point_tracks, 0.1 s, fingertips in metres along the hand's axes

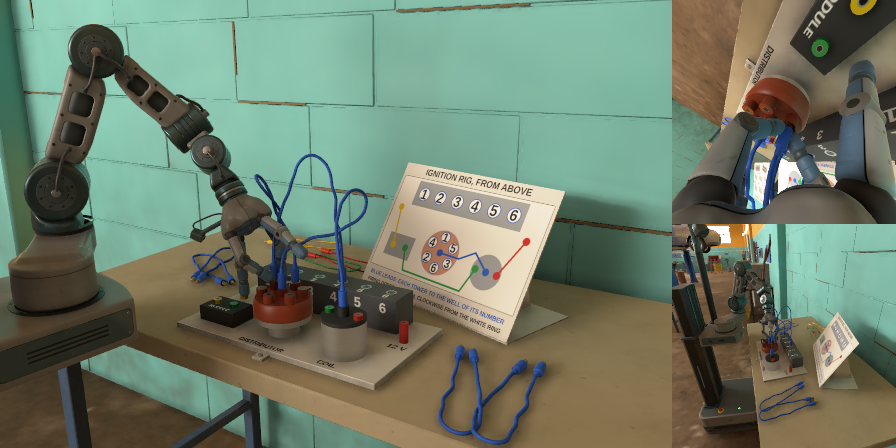R -121 93 1252, 48 87 -13, 66 -25 71, 9, tips 0 -12 156, 110 0 150, 0 16 157, -99 0 156. Base. Camera 529, -2 -96 -27
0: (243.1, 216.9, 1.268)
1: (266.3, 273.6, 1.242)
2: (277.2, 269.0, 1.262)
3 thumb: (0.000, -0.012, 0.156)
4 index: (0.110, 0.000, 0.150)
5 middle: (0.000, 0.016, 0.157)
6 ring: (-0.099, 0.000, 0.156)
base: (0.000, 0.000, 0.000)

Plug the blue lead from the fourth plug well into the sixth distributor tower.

0: (243.7, 216.5, 1.267)
1: (268.4, 272.6, 1.244)
2: (276.0, 269.4, 1.258)
3 thumb: (0.000, -0.003, 0.150)
4 index: (0.115, 0.000, 0.145)
5 middle: (0.000, -0.003, 0.146)
6 ring: (-0.108, 0.000, 0.150)
